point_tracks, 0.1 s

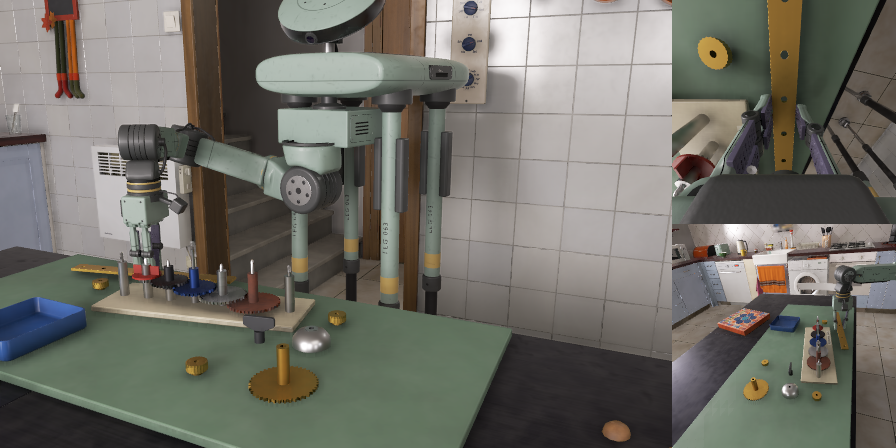R -370 83 1151, 1 97 24, 25 -23 94, 29. Base. Camera 395, 0 -97 -24
0: (145.0, 205.9, 1.123)
1: (143.1, 268.4, 1.128)
2: (156.6, 261.0, 1.174)
base: (0.000, 0.000, 0.000)

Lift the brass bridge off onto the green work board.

0: (145.4, 210.2, 1.125)
1: (147.4, 270.3, 1.144)
2: (153.0, 267.2, 1.164)
